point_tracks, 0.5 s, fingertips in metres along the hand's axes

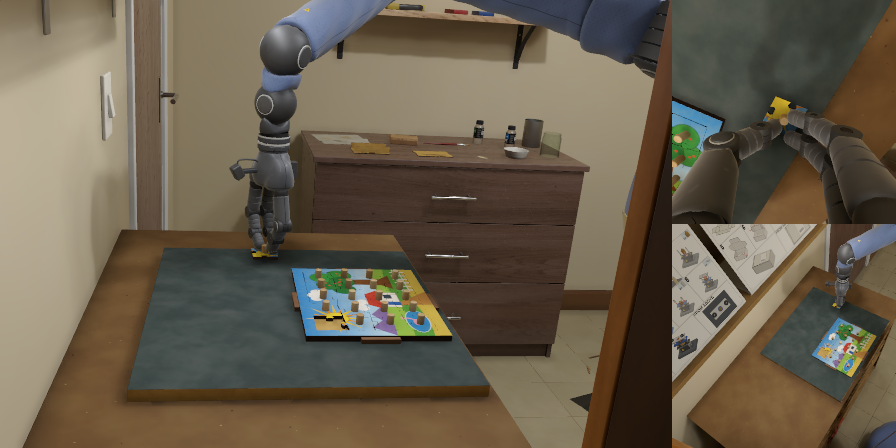R -128 31 1385, -7 95 30, -51 -29 81, 4, tips 0 -14 177, 15 13 179, -15 11 178. Base. Camera 510, 7 -95 -30
0: (271.2, 178.7, 1.349)
1: (271.1, 241.3, 1.375)
2: (265.8, 237.5, 1.395)
3 thumb: (0.000, -0.014, 0.177)
4 index: (0.015, 0.013, 0.179)
5 middle: (-0.015, 0.011, 0.178)
base: (0.000, 0.000, 0.000)

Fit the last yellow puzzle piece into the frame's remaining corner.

0: (279.5, 167.6, 1.300)
1: (276.5, 232.6, 1.326)
2: (276.1, 229.1, 1.345)
3 thumb: (0.000, -0.012, 0.176)
4 index: (0.015, 0.011, 0.178)
5 middle: (-0.015, 0.011, 0.177)
